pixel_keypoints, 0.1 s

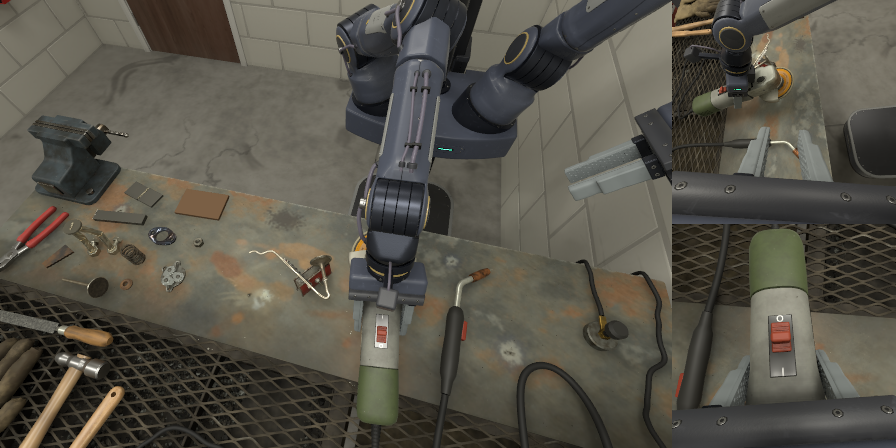R 74 167 551, -2 84 54, -100 -7 6, 64. L 313 -55 425, -67 34 66, 35 -65 68, 30. Camera 1549, -2 -52 -86

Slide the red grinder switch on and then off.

R549574546563655542520649540 L865361500
